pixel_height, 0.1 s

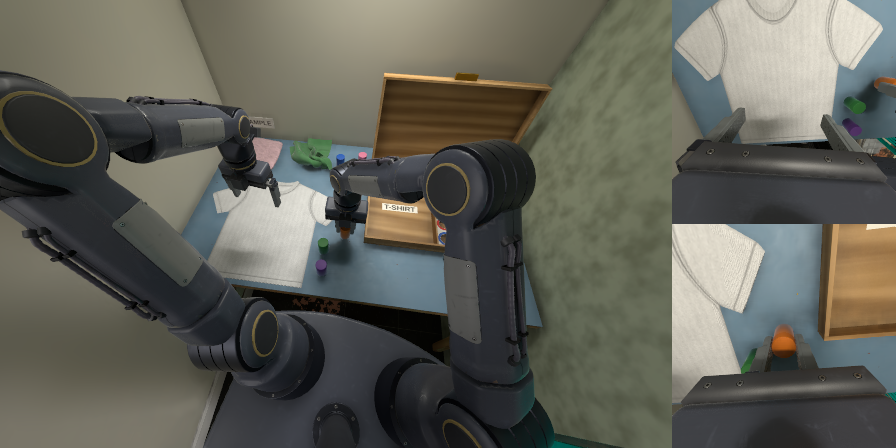R 29 646 400, 0 100 0, 99 0 -14, 31. L -214 532 431, 0 100 0, 96 0 -29, 110. Base. Head 17 57. Camera 706, 0 84 54, 100 0 0

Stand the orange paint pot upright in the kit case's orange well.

R348222093500500500496 L256196174500500500500
